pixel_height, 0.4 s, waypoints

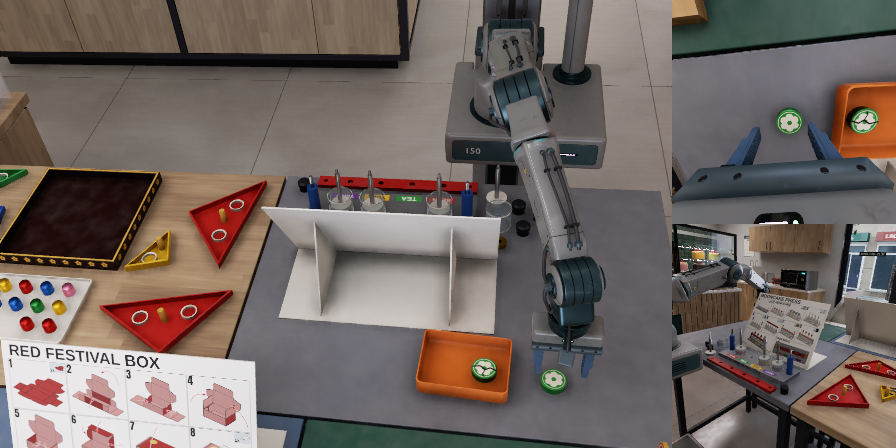R 273 1151 794, 0 100 1, -98 0 19, 67. Base. Camera 1202, -7 69 72, 99 10 0

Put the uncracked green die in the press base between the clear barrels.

R553377016 B500500500
